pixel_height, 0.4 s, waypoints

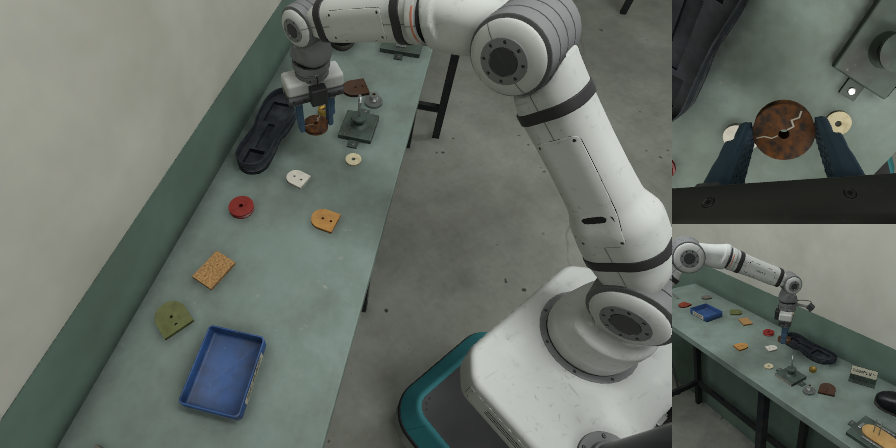R -50 635 697, 1 100 0, 94 -1 33, 51. Camera 736, -1 82 57, 100 1 0

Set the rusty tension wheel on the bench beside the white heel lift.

R315147026500500500495
